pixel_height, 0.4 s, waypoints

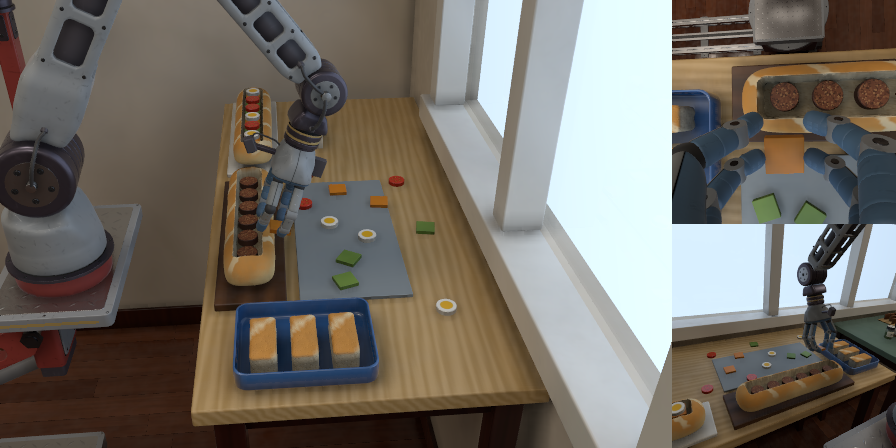R -111 654 1047, -35 93 -10, -9 7 99, 33, tips 18 -25 147, 18 24 146, -18 25 146, -18 -25 146. Base. Camera 779, 0 54 84, 100 0 0

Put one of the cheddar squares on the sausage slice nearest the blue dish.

R241225112481500493501t500500500i500500500m500498500r500502500
